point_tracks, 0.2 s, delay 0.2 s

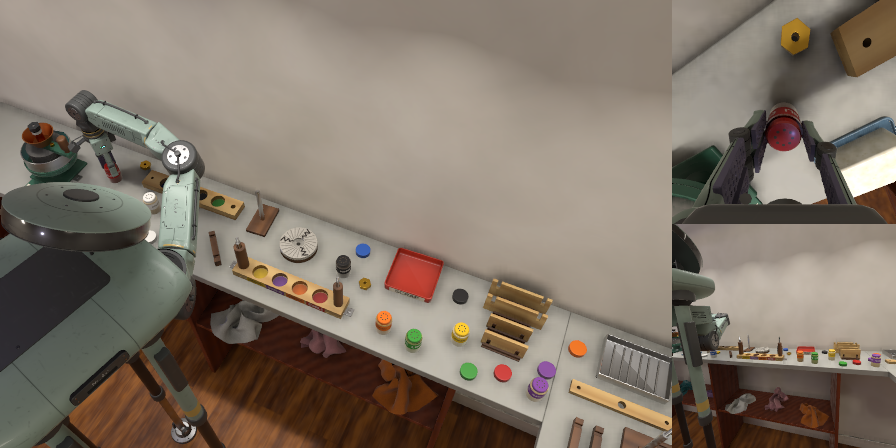R -708 -181 1840, 1 61 79, 57 65 -51, 41. Base. Camera 1405, -1 -60 -80
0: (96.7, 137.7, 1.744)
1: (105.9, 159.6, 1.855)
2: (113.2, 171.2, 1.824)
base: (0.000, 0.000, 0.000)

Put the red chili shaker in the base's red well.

0: (96.7, 135.2, 1.732)
1: (106.3, 158.0, 1.841)
2: (112.9, 168.5, 1.814)
